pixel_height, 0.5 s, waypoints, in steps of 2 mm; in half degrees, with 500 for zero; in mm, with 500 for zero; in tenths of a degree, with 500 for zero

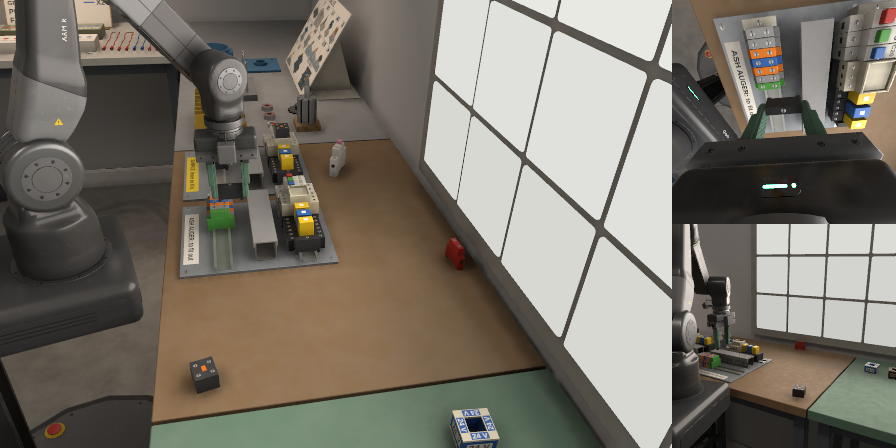R -188 534 950, 1 100 0, 98 -1 19, 47. Base. Camera 1494, 2 54 84, 100 -3 0

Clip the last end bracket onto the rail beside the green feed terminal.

R219218449500498501490 B500500500
